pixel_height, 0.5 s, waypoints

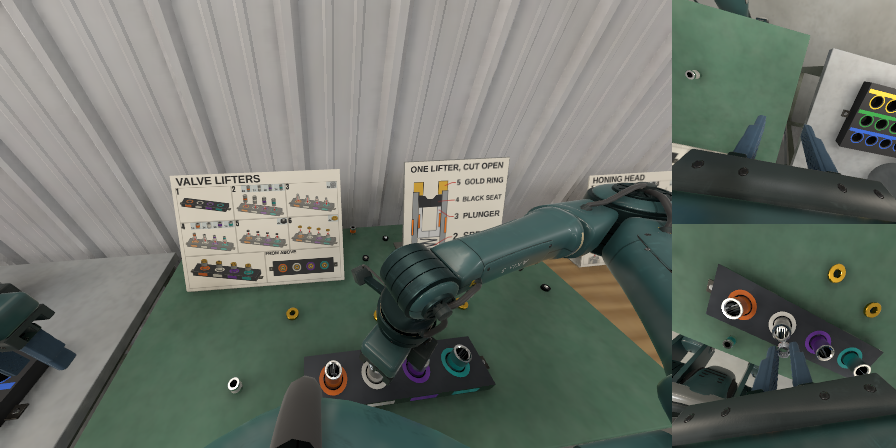R 85 400 150, 0 100 0, 68 0 73, 17. L -409 338 126, 0 100 0, -99 0 -12, 50. Base. Head -7 38. Camera 511, 0 62 79, 100 0 0

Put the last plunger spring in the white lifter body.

R379357096500500500484 L037361173
